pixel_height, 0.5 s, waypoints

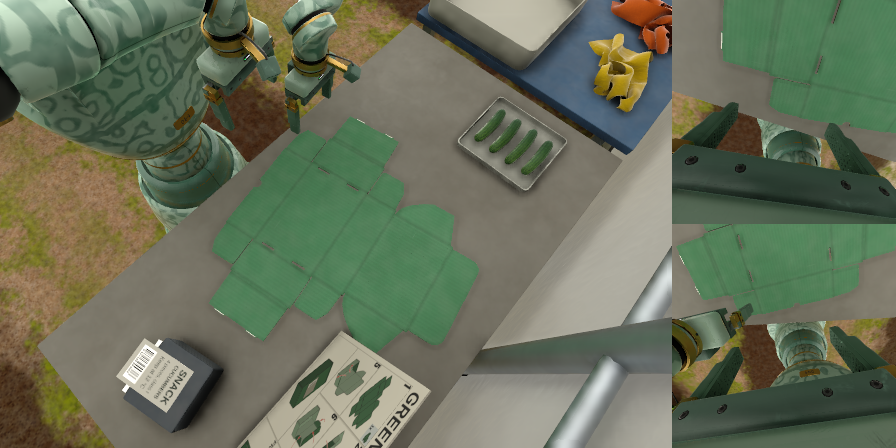R -145 539 442, 0 100 0, -54 0 -84, 110. L -49 693 538, -4 100 -7, -54 -8 -84, 110. Base. Camera 813, 1 93 36, 100 -1 0

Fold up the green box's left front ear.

R266163181500500500448 L310108120500500500500 B500500500
